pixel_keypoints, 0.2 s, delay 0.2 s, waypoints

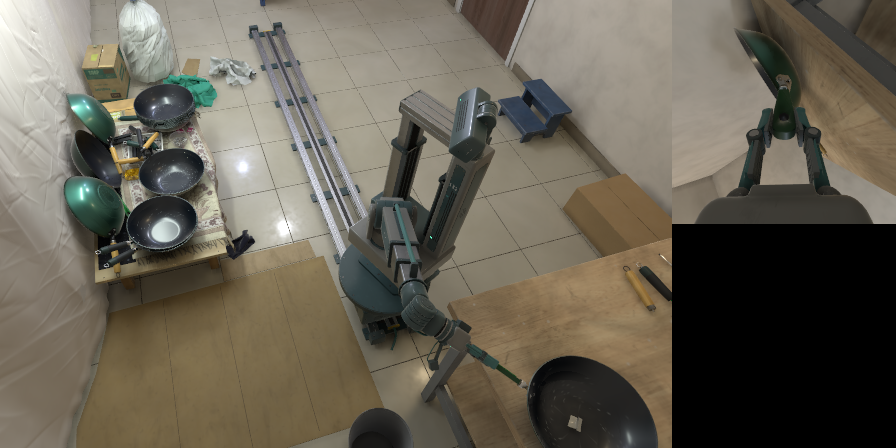R 407 365 1226, 82 57 2, -9 10 99, 27. Base. Camera 1827, 5 -61 -79

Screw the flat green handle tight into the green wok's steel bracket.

R614665500651704511649700489 B500500500
